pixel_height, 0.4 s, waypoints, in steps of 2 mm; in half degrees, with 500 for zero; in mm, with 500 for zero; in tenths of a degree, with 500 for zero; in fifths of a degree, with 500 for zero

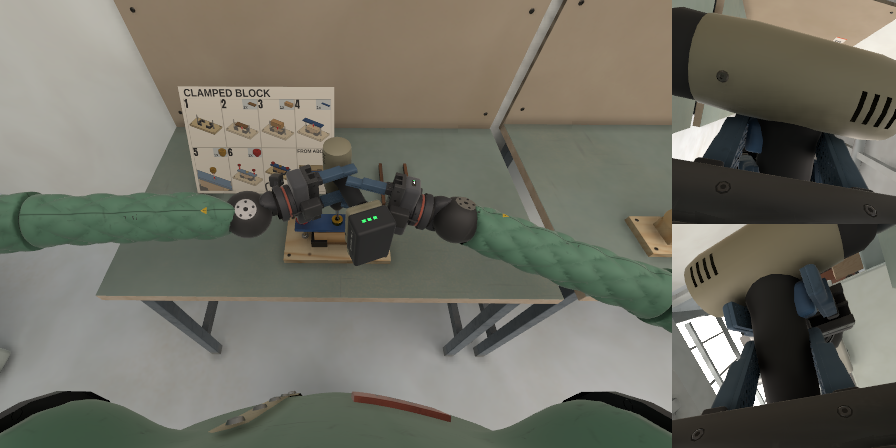R 27 454 396, -97 -11 22, -16 97 -18, 43. L 27 462 435, 92 -1 40, -1 -100 0, 53. Base. Head 0 54. Camera 1515, 0 81 58, 100 0 0

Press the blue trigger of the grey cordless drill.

R348192529500501499495 L348182523500500502494 B500500500 E500500
